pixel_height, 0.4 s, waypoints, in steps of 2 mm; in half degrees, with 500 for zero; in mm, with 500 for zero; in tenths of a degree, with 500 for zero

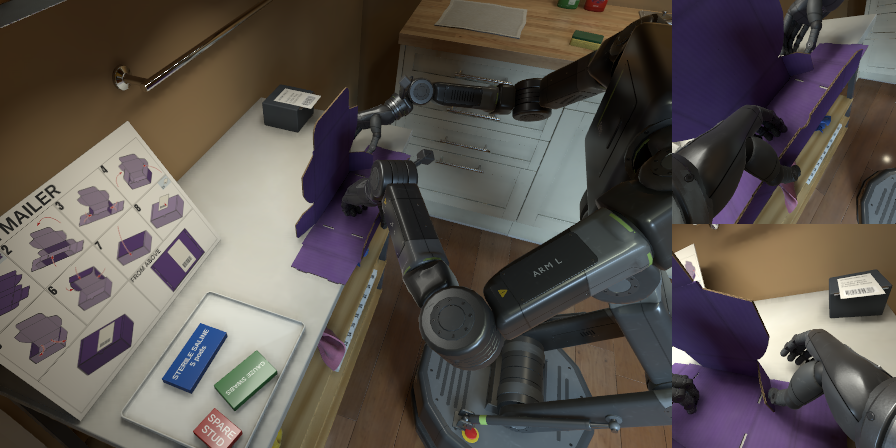R 63 674 954, -31 62 -72, -92 0 39, 55, tips 14 13 124, 21 83 125, 4 82 125, -13 83 121, -27 84 110. L 97 697 734, 19 98 8, 61 -5 -79, 58, tips 15 -10 124, 21 -83 125, 4 -84 125, -13 -83 121, -27 -86 109. Base. Camera 1539, 1 70 71, 100 -2 0

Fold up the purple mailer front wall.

R350155435486500506502t501498500i500500500r500500500l500499500 L373216417499501497506t500500500i500500500m501486502r500500500l500500500 B500500500
